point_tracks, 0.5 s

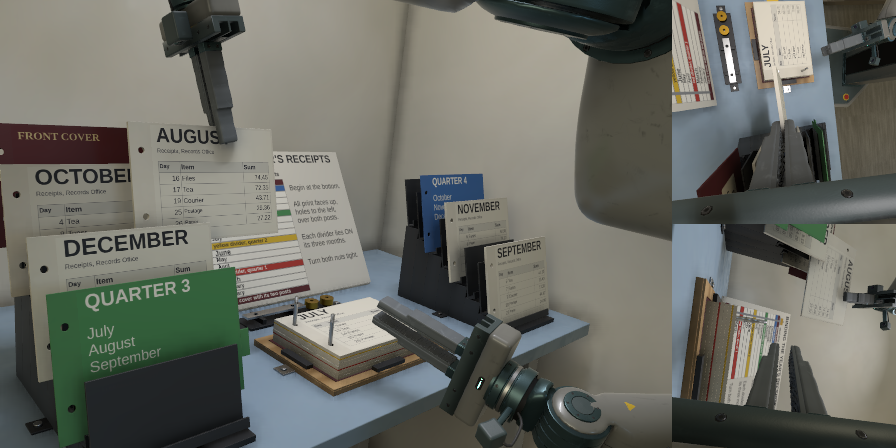R 68 121 776, -78 -44 45, 26 -88 -39, 14. L -150 -120 769, 19 97 14, 68 -3 -73, 4. Base. Camera 383, 10 -97 -21
0: (463.7, 360.4, 0.722)
1: (381.8, 322.3, 0.782)
2: (389.3, 301.9, 0.769)
10: (202.8, 42.9, 0.752)
11: (227.7, 132.5, 0.761)
12: (218.3, 135.0, 0.778)
base: (0.000, 0.000, 0.000)

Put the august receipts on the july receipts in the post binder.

0: (459.4, 344.5, 0.719)
1: (387.0, 283.0, 0.762)
2: (400.4, 267.1, 0.743)
10: (276.4, 64.1, 0.838)
11: (303.5, 141.9, 0.838)
12: (295.1, 145.3, 0.852)
